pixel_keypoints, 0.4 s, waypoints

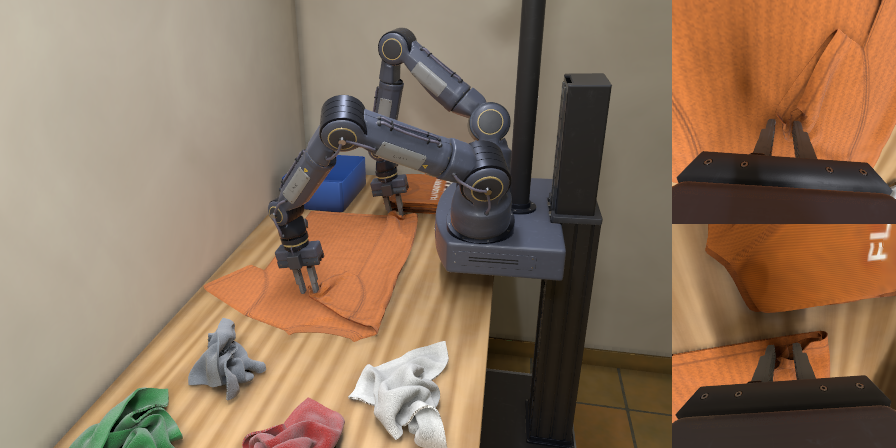R 193 -35 1946, 24 90 35, 93 -11 -34, 25. L -69 164 1544, 23 90 36, 93 -11 -34, 24. Base. Camera 809, -5 -91 -41

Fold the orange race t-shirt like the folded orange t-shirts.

R549431501543483504556483505 L457532500470595505451593504 B500500500
